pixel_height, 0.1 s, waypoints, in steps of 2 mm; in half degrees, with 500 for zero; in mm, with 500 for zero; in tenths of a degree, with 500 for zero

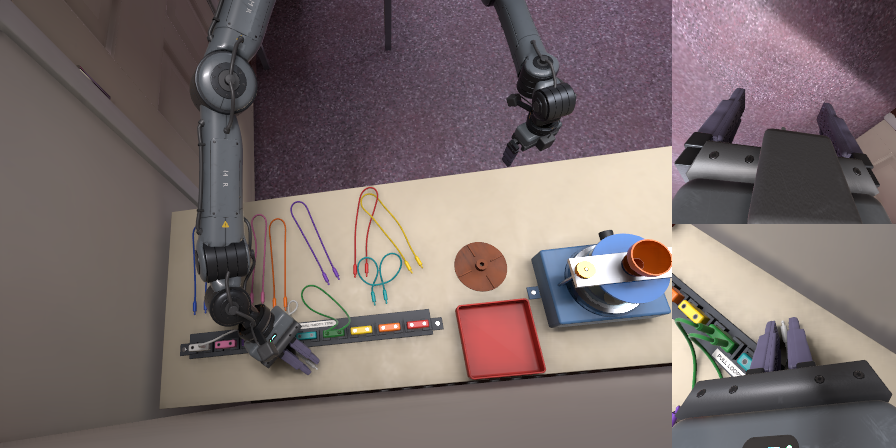R -160 840 36, 56 69 -45, -63 0 -78, 15. L 374 1009 566, 0 100 0, -90 0 -44, 94. Base. Camera 1638, -12 93 35, 99 12 0

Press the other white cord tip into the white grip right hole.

R307361398500499500485 L524151315 B500500500
